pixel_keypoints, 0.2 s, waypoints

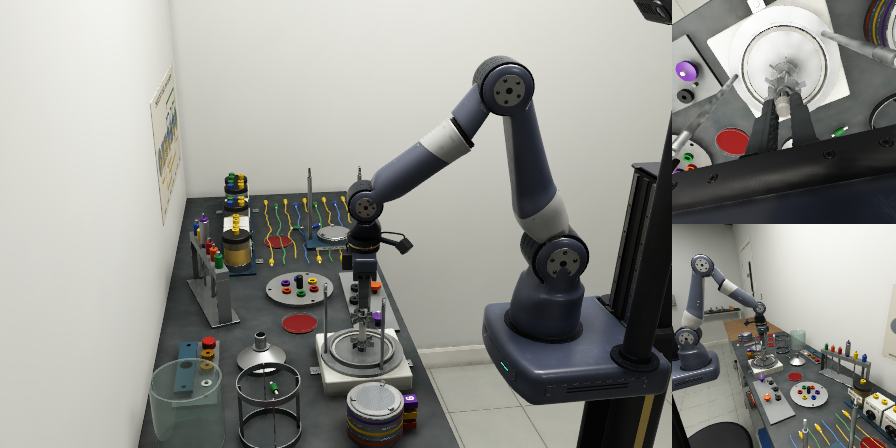R 57 160 1379, 0 92 39, 0 39 -92, 15. Base. Camera 1713, 0 -92 -39

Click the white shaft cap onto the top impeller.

R527541504526613498526620508 B500500500
